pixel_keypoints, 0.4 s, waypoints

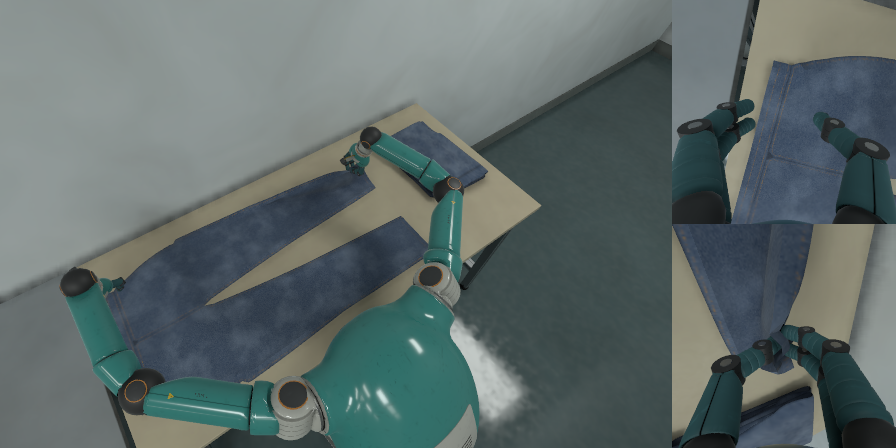R 60 -214 1459, -23 28 93, -52 -85 12, 0, tips 0 -9 145, 12 5 147, -12 5 147. L -669 214 1114, -28 32 91, 69 -59 42, 65, tips 0 42 145, 12 -40 147, -12 -41 147. Base. Camera 1195, 3 -56 -83

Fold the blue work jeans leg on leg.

R519390505510414504507408504t500530481i500476486m500476486 L258599500285593501256625498t500500500i500500500m500500500 B504530468
